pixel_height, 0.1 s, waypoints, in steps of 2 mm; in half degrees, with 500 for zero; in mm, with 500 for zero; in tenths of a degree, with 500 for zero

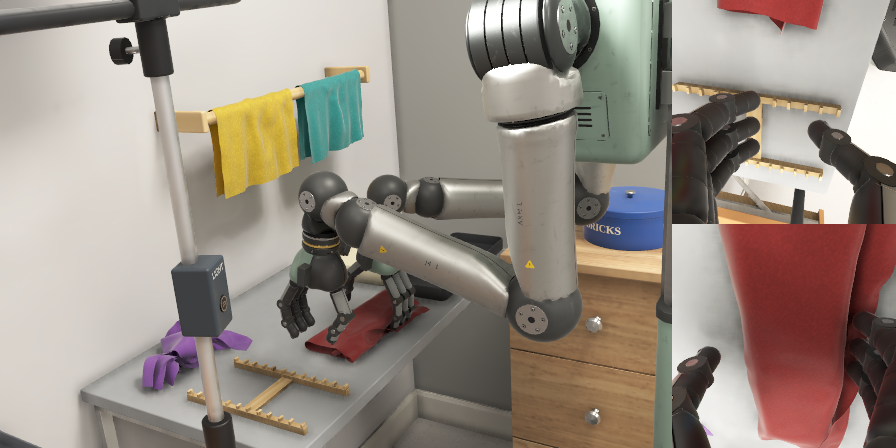R 16 602 1326, -18 98 11, 80 21 -56, 108, tips 0 -64 145, 23 62 147, 0 62 147, -23 62 147. L -82 532 1103, -15 98 9, 83 17 -53, 39, tips 0 29 145, 23 -28 146, 0 -28 146, -23 -28 147. Base. Camera 1393, -3 31 95, 100 9 0

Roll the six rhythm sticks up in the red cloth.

R373305396500500500501t500500500i500500500m500500500r500500500 L316327431500500500499t500500500i500500500m500500500r500500500 B499500500
